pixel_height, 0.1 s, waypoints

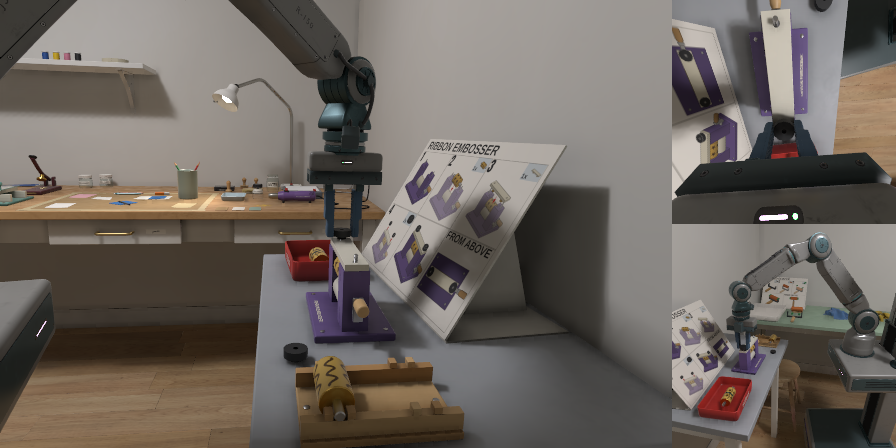R 13 150 708, -1 100 -1, -99 -1 -15, 28. Camera 274, 1 20 98, 100 -3 0

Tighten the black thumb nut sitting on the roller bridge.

R342228124500582499486
